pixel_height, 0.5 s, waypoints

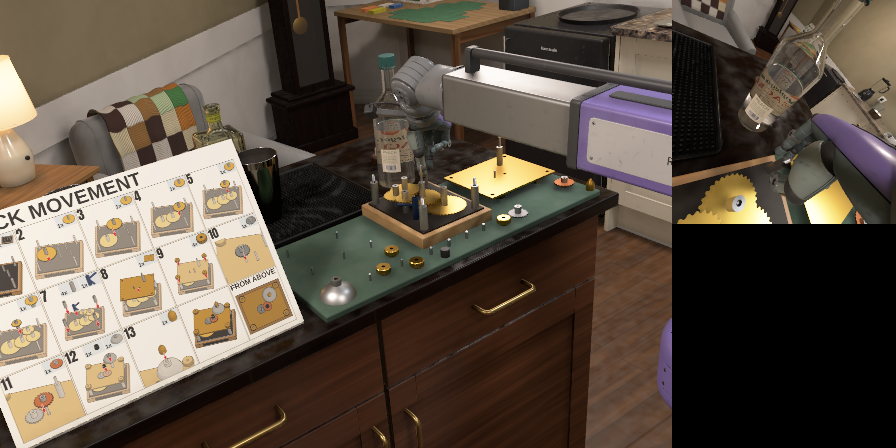R 110 524 1248, 1 100 -2, 23 2 97, 22, tips 14 29 122, 24 66 123, 6 66 123, -9 32 78, -18 32 70. Base. Camera 599, -5 45 89, 99 12 0

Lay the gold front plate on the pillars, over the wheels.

R422157094t500500500i500500500m500500500r500500500l500500501
